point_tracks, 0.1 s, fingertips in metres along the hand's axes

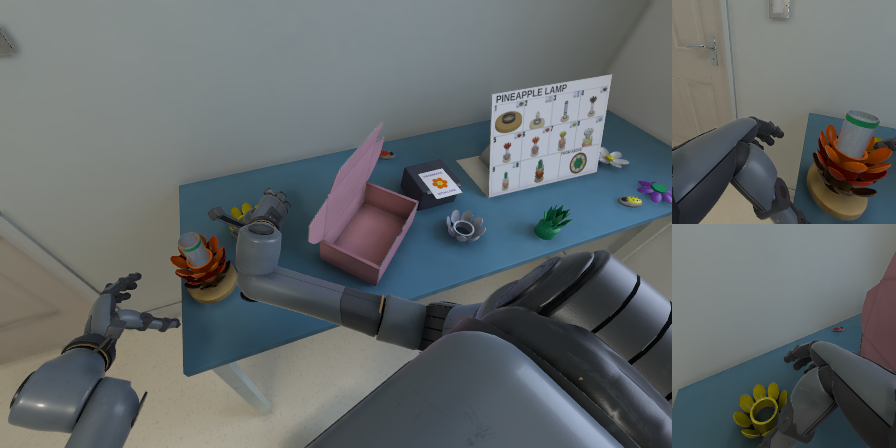R -196 -24 737, -56 11 82, 54 -71 46, 96, tips 17 -18 119, 30 111 120, 6 112 121, -19 112 118. L -355 151 600, 36 2 93, 79 53 -32, 96, tips 17 19 119, 30 -113 120, 6 -114 121, -19 -113 118. Base. Head -35 50. Camera 641, 0 -64 -77
0: (272.4, 205.1, 0.638)
1: (236.1, 230.7, 0.710)
2: (268.2, 196.8, 0.764)
3 thumb: (0.017, -0.018, 0.119)
4 index: (0.030, 0.111, 0.120)
5 middle: (0.006, 0.112, 0.121)
6 ring: (-0.019, 0.112, 0.118)
10: (82.8, 317.0, 0.488)
11: (170.5, 319.7, 0.582)
12: (134.6, 283.3, 0.619)
13 thumb: (0.017, 0.019, 0.119)
14 index: (0.030, -0.113, 0.120)
15 middle: (0.006, -0.114, 0.121)
16 ring: (-0.019, -0.113, 0.118)
base: (0.000, 0.000, 0.000)
head: (-0.612, 0.874)

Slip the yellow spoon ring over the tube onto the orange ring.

0: (271.1, 205.5, 0.643)
1: (235.2, 230.9, 0.715)
2: (267.1, 197.3, 0.768)
3 thumb: (0.017, -0.018, 0.118)
4 index: (0.029, 0.112, 0.120)
10: (82.7, 316.9, 0.488)
11: (170.5, 319.6, 0.582)
12: (134.6, 283.2, 0.619)
13 thumb: (0.016, 0.019, 0.118)
14 index: (0.030, -0.112, 0.120)
15 middle: (0.006, -0.113, 0.121)
head: (-0.609, 0.874)
